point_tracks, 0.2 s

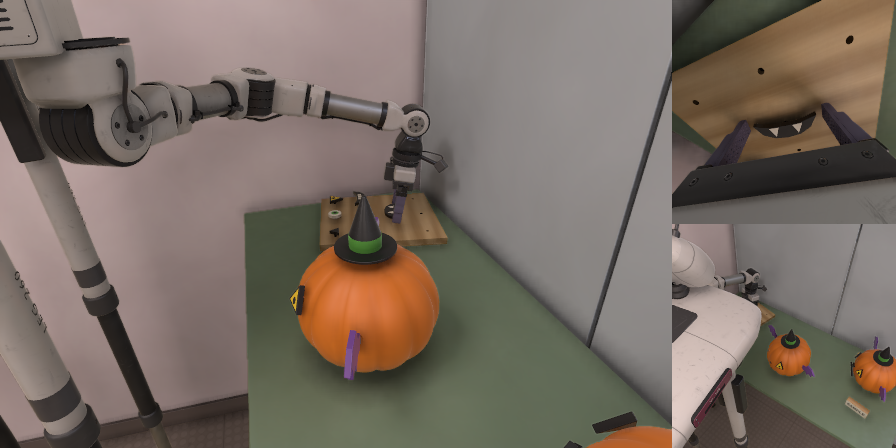R 154 -39 1022, -10 88 47, -12 46 -88, 100. Base. Camera 476, -6 -89 -46
0: (404.2, 162.6, 0.966)
1: (395.5, 198.0, 1.075)
2: (396.1, 218.1, 0.969)
base: (0.000, 0.000, 0.000)

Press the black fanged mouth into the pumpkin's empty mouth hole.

0: (404.2, 162.8, 0.966)
1: (395.6, 201.2, 1.058)
2: (396.0, 214.6, 0.987)
